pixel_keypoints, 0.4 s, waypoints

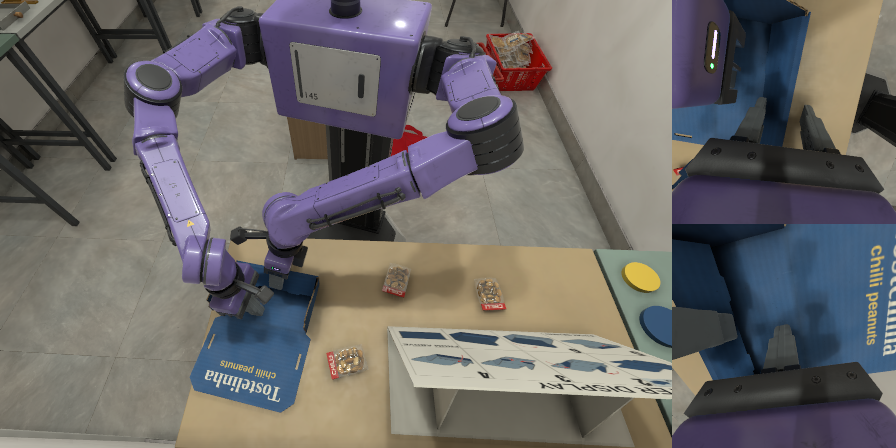R -173 184 724, 22 59 77, -23 80 -55, 0. L -124 108 749, -19 57 80, 22 -77 60, 49. Base. Camera 715, -3 -56 -83

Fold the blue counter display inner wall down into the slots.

R395593515422622514419635514 L444535499448554500439591510 B500500499
